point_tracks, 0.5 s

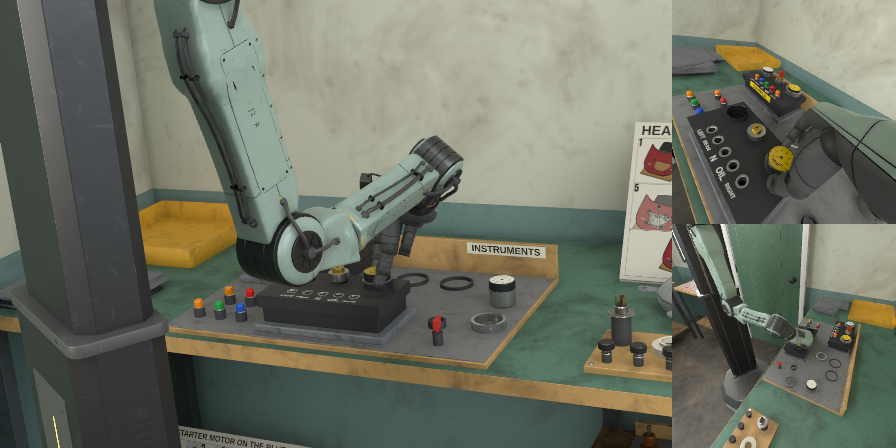R 74 79 1925, -25 93 27, -4 -29 96, 33, tips 19 20 149, 19 92 150, 8 53 77, -13 50 69. Base. Camera 747, -9 -95 -29
0: (396.5, 203.9, 1.892)
1: (378.9, 274.2, 1.899)
2: (376.7, 264.0, 1.950)
3: (0.019, 0.020, 0.149)
4: (0.019, 0.092, 0.150)
5: (0.008, 0.053, 0.077)
6: (-0.013, 0.050, 0.069)
base: (0.000, 0.000, 0.000)

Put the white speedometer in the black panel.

0: (407.7, 188.5, 1.878)
1: (392.4, 259.6, 1.890)
2: (393.8, 249.7, 1.940)
4: (0.019, 0.091, 0.150)
5: (0.007, 0.053, 0.089)
6: (-0.013, 0.048, 0.078)
